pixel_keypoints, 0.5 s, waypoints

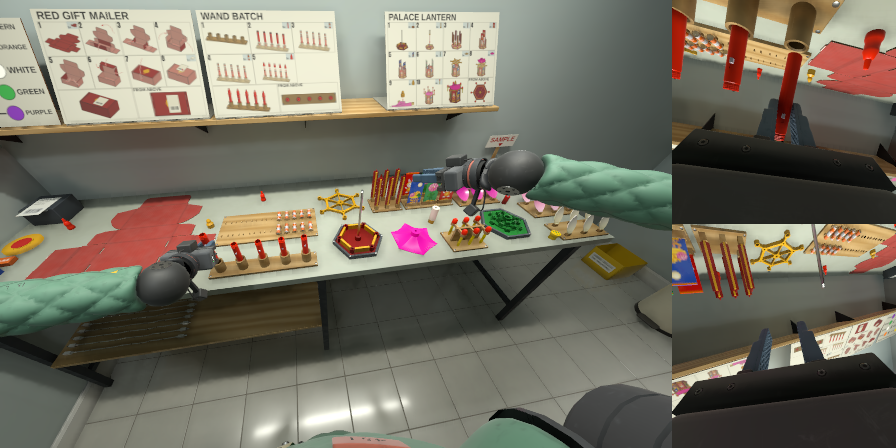R 238 -133 616, -57 -15 81, -78 41 -47, 36. L -376 62 651, -14 -28 95, -99 10 -11, 19. Base. Camera 612, 0 -75 -66

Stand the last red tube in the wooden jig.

R630425499 L355567531371539528377538524 B500500499
